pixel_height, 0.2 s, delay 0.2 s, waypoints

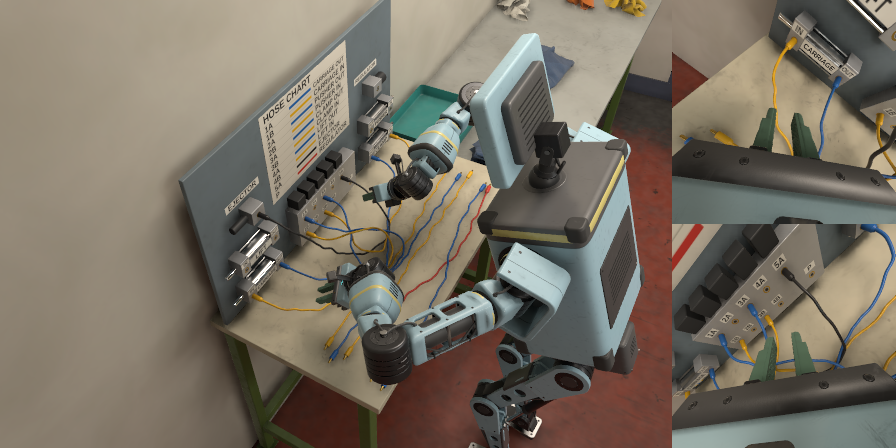R 31 1302 1354, -58 66 48, 79 30 54, 22. L -114 1370 1045, -71 66 24, 15 -19 97, 22. Base. Camera 1489, -4 72 69, 100 6 0

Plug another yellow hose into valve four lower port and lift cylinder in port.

R380188178501516495500 L323298118496481499500 B499500500
